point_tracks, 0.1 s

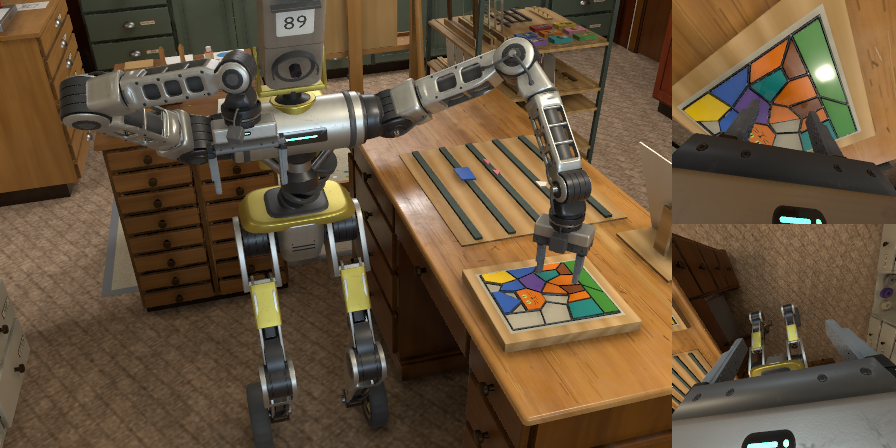R -156 -78 1213, 5 84 54, -98 16 -16, 110. L 473 102 1404, 5 84 54, 84 25 -48, 65. Base. Camera 931, -5 -84 -54
0: (242.1, 120.2, 1.148)
1: (285.1, 175.3, 1.223)
2: (214.9, 185.7, 1.203)
10: (564.2, 223.4, 1.339)
11: (576.9, 276.6, 1.384)
12: (537.1, 265.1, 1.424)
base: (0.000, 0.000, 0.000)

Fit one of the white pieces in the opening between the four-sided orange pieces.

0: (242.2, 120.1, 1.148)
1: (285.1, 175.2, 1.223)
2: (214.9, 185.6, 1.203)
10: (564.8, 209.4, 1.375)
11: (576.4, 262.9, 1.415)
12: (539.2, 249.8, 1.463)
